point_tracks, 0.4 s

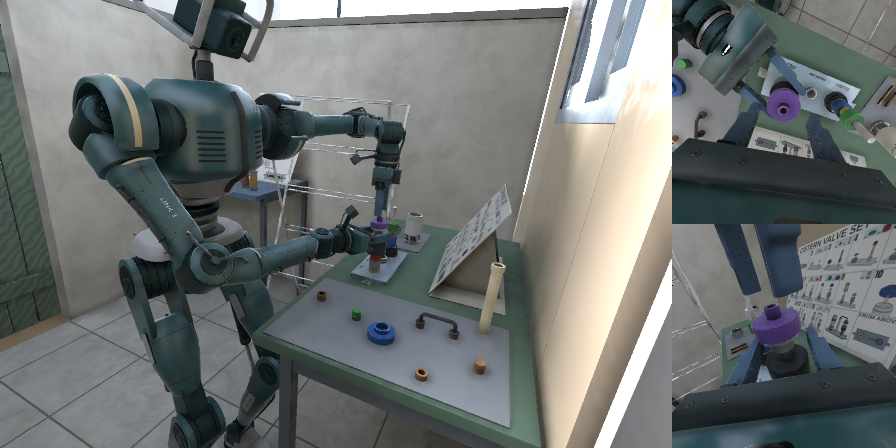R 124 26 989, 79 -11 61, 61 29 -74, 56. L 126 -43 967, -7 95 30, 31 -27 91, 62. Base. Camera 458, 7 -95 -31
0: (346.3, 237.6, 0.916)
1: (369.2, 228.1, 1.017)
2: (387.8, 236.3, 0.961)
10: (384.7, 165.2, 0.930)
11: (382.3, 204.6, 1.004)
12: (376.8, 211.3, 0.929)
base: (0.000, 0.000, 0.000)

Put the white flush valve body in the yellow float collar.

0: (346.0, 237.7, 0.915)
1: (368.9, 228.2, 1.016)
2: (387.5, 236.5, 0.960)
10: (385.2, 164.5, 0.930)
11: (382.7, 204.0, 1.004)
12: (377.3, 210.7, 0.929)
